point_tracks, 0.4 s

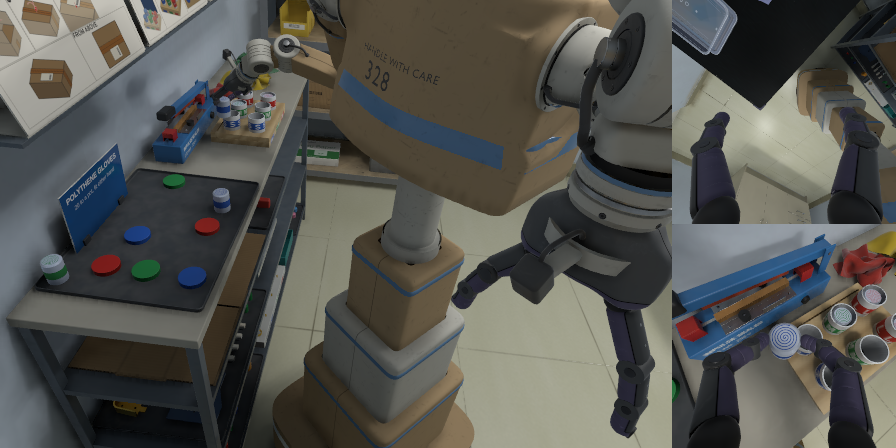R -332 -368 1362, -58 25 77, 65 -43 63, 34, tips 0 -25 146, 0 26 146. L 164 103 377, -6 78 62, -63 -51 58, 126, tips 0 75 146, 0 -74 147. Base. Camera 722, 6 -78 -62
0: (240.0, 78.3, 1.269)
1: (215.3, 100.8, 1.345)
2: (230.0, 96.1, 1.379)
3: (0.000, -0.025, 0.146)
4: (0.000, 0.026, 0.146)
10: (595.7, 237.3, 0.303)
11: (464.3, 295.5, 0.420)
12: (624.2, 416.9, 0.334)
13: (0.000, 0.075, 0.146)
14: (0.000, -0.074, 0.147)
base: (0.000, 0.000, 0.000)

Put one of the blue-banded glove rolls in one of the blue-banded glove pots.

0: (244.0, 72.3, 1.304)
1: (223.3, 93.2, 1.389)
2: (234.2, 90.2, 1.412)
3: (0.000, -0.014, 0.143)
4: (0.000, 0.010, 0.142)
10: (595.2, 236.6, 0.303)
11: (463.9, 295.0, 0.420)
12: (623.7, 416.2, 0.335)
